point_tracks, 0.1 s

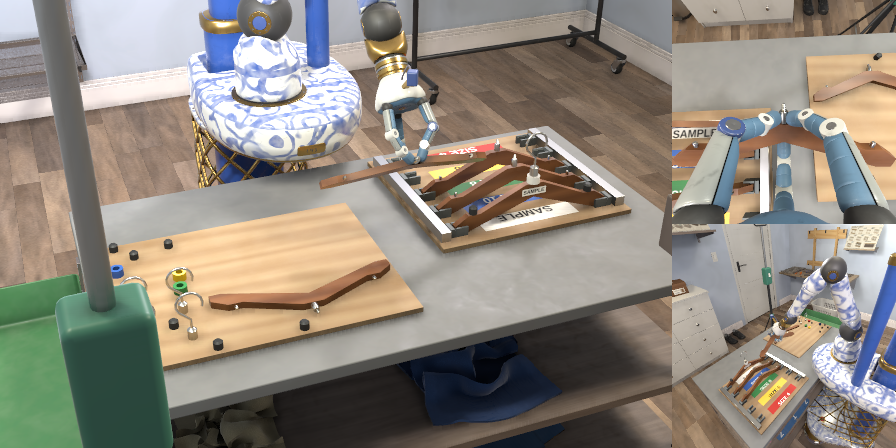R 137 -120 1660, 22 96 -15, -93 26 27, 22, tips 0 -12 146, 10 5 146, -30 17 146. Base. Camera 921, -2 -86 -51
0: (397.0, 91.1, 1.678)
1: (424.3, 151.9, 1.654)
2: (401.5, 158.5, 1.666)
3: (0.000, -0.012, 0.146)
4: (0.010, 0.005, 0.146)
5: (-0.030, 0.017, 0.146)
base: (0.000, 0.000, 0.000)

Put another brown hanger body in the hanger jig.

0: (416.5, 77.0, 1.703)
1: (442.3, 134.2, 1.666)
2: (427.6, 139.6, 1.673)
3: (0.000, 0.000, 0.140)
4: (-0.005, -0.004, 0.137)
5: (-0.015, 0.008, 0.140)
